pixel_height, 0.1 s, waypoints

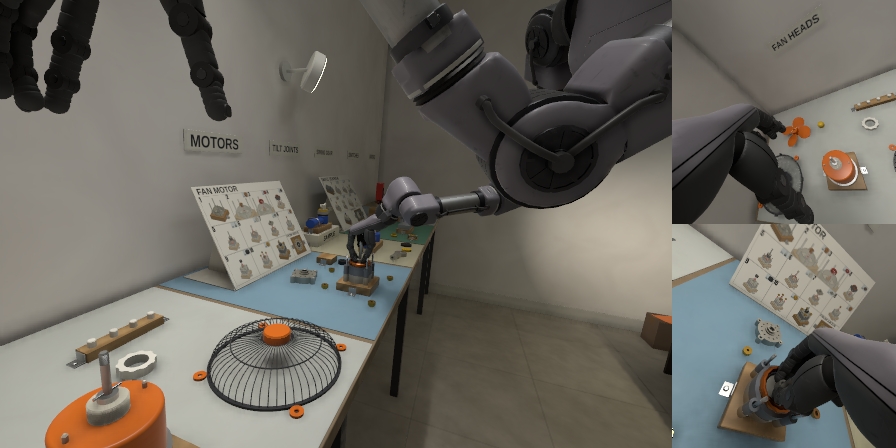R 82 274 867, -1 100 2, -83 -2 56, 7, tips 15 36 124, 21 57 125, 5 60 125, -12 42 56, -28 39 51. L -145 -34 236, 0 100 0, 100 0 4, 96, tips 15 12 123, 26 -105 124, 5 -106 125, -16 -106 122, -40 -102 103. Base. Camera 360, 1 20 98, 100 -5 0

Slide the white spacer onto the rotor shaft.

R359258086500500500502t500498500i500501500m500501500r500500500l500500500 L130096395 B500501500
